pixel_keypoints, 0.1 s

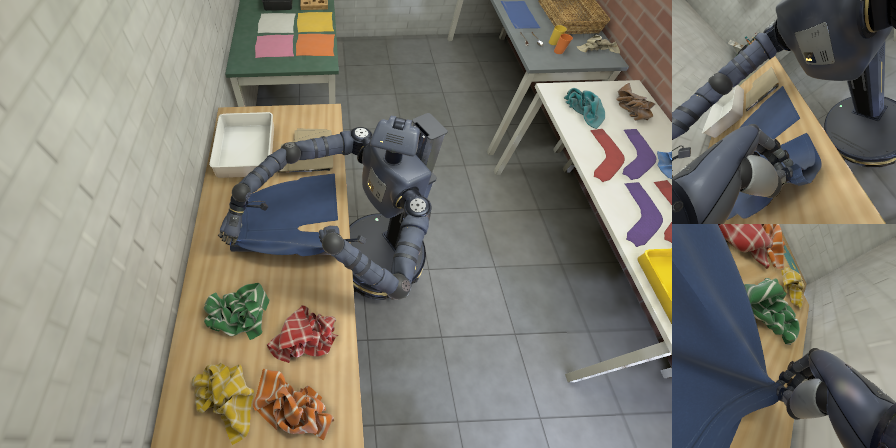R -439 63 1521, -38 50 78, -5 83 -55, 0, tips 17 50 120, 22 61 126, 3 54 124, -12 51 122, -27 53 109. L -6 81 1421, 1 54 84, 12 84 -53, 0, tips 15 -44 123, 21 -56 126, 4 -53 124, -13 -49 122, -28 -50 109. Base. Camera 1423, -1 -53 -85

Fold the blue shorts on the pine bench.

R400500500396518500395524500t502522487i498477490m501494496r500500500l500500500 L497504500498531500497525500t505472484i499522490m500508496r500500500l500500500 B500500500
